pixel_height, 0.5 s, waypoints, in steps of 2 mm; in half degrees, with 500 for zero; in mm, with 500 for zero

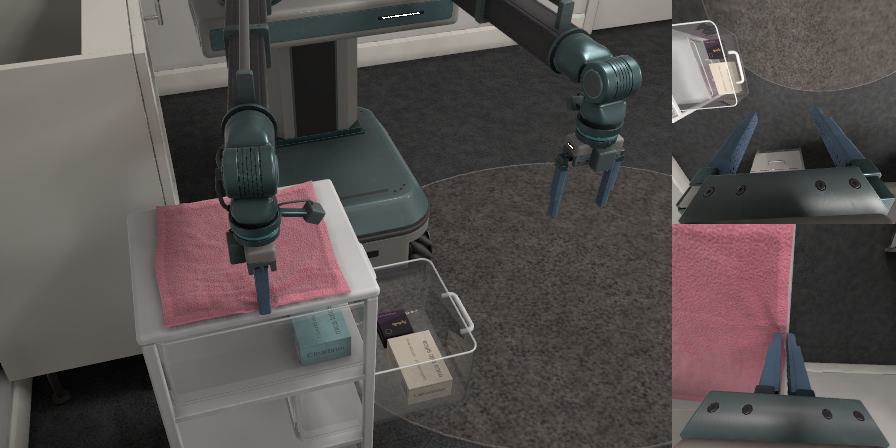R -116 769 730, -1 100 0, 21 0 -98, 7. L 403 767 951, 0 100 1, 96 0 26, 80. Camera 1404, -1 65 76, 100 1 0

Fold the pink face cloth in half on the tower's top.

R263300319500500500497 L577202320
